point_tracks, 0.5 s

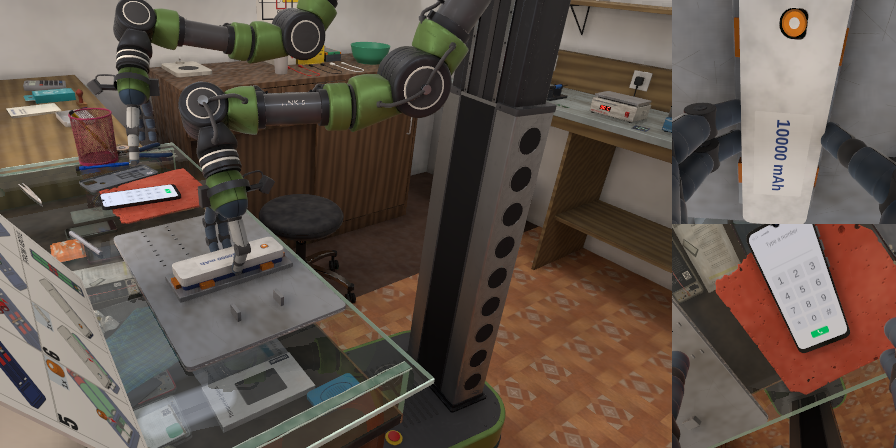R -397 -161 1008, -6 89 45, -17 -46 87, 126, tips 0 -75 146, 12 74 147, -12 74 147. L -177 54 822, -6 88 47, 56 42 -72, 47, tips 0 31 145, 12 -33 146, -12 -32 146. Base. Camera 488, 5 -88 -47
0: (133.0, 84.0, 0.954)
1: (133.3, 156.0, 0.944)
2: (145.9, 133.2, 1.072)
3: (0.000, -0.075, 0.146)
4: (0.012, 0.074, 0.147)
5: (-0.012, 0.074, 0.147)
10: (224.8, 189.3, 0.766)
11: (236.5, 264.8, 0.798)
12: (220.4, 246.2, 0.846)
13: (0.000, 0.031, 0.145)
14: (0.012, -0.033, 0.146)
15: (-0.012, -0.032, 0.146)
base: (0.000, 0.000, 0.000)

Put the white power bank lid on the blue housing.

0: (132.5, 84.3, 0.954)
1: (132.9, 156.3, 0.945)
2: (145.5, 133.4, 1.072)
10: (224.8, 191.4, 0.768)
11: (234.9, 264.4, 0.805)
12: (222.3, 249.8, 0.843)
13: (0.000, 0.026, 0.144)
14: (0.012, -0.028, 0.146)
15: (-0.012, -0.027, 0.146)
